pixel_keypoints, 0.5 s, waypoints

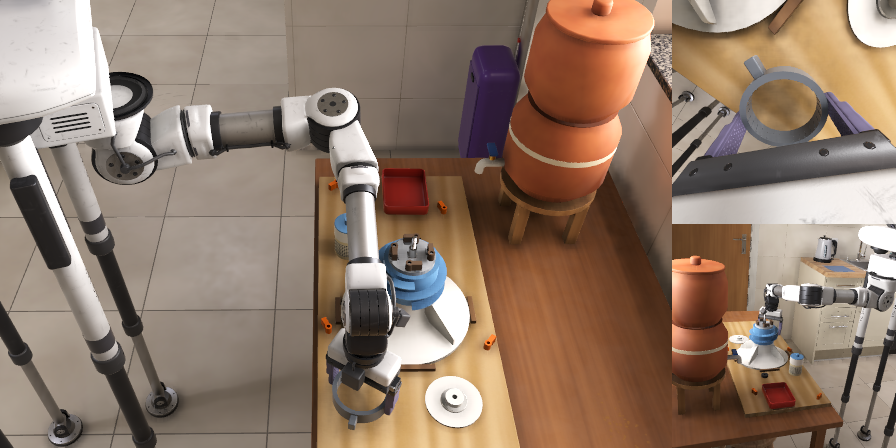R 43 286 1144, -1 70 72, 85 38 -35, 99. Camera 1078, 1 -70 -72

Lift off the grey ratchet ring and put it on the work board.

R526703516496738513551783516
